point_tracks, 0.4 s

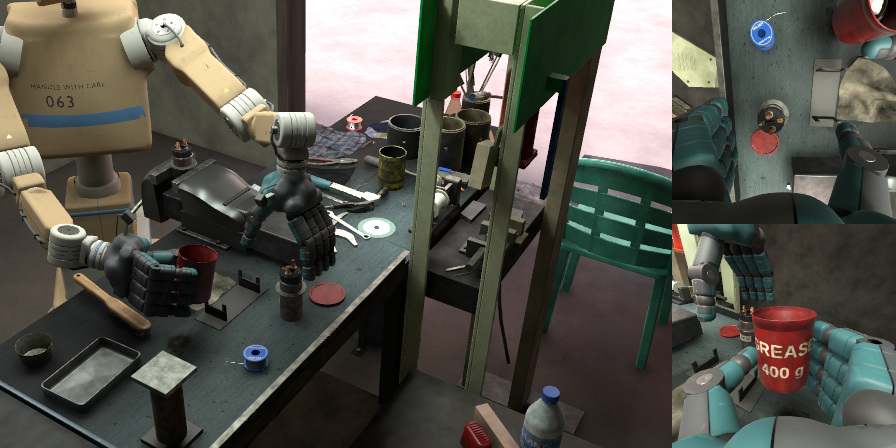R -298 116 1603, 96 27 -5, -16 38 -91, 69, tips 0 -49 180, 43 46 183, 14 46 183, -14 46 183, -43 46 183. L -110 55 1669, -11 91 40, -87 -28 41, 155, tips 0 92 180, 43 -89 183, 14 -89 183, -14 -89 183, -43 -89 183. Camera 1094, 2 -85 -53
0: (132.9, 264.0, 1.610)
1: (195.7, 270.3, 1.644)
2: (181.5, 290.1, 1.563)
3: (0.000, -0.049, 0.180)
4: (0.043, 0.046, 0.183)
5: (0.014, 0.046, 0.183)
6: (-0.014, 0.046, 0.183)
7: (-0.043, 0.046, 0.183)
10: (287.7, 196.7, 1.620)
11: (249.0, 237.1, 1.704)
12: (318.7, 261.3, 1.633)
13: (0.000, 0.092, 0.180)
14: (0.043, -0.089, 0.183)
15: (0.014, -0.089, 0.183)
16: (-0.014, -0.089, 0.183)
17: (-0.043, -0.089, 0.183)

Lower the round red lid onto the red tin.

0: (132.8, 263.6, 1.610)
1: (194.5, 271.4, 1.637)
2: (182.6, 287.8, 1.570)
3: (0.000, -0.023, 0.174)
4: (0.043, 0.032, 0.181)
5: (0.014, 0.032, 0.181)
6: (-0.014, 0.032, 0.181)
7: (-0.043, 0.033, 0.181)
10: (309.0, 214.2, 1.688)
11: (274.0, 250.6, 1.781)
12: (340.1, 274.9, 1.705)
13: (0.000, 0.092, 0.181)
14: (0.043, -0.088, 0.183)
15: (0.014, -0.088, 0.183)
16: (-0.014, -0.088, 0.183)
17: (-0.043, -0.088, 0.183)
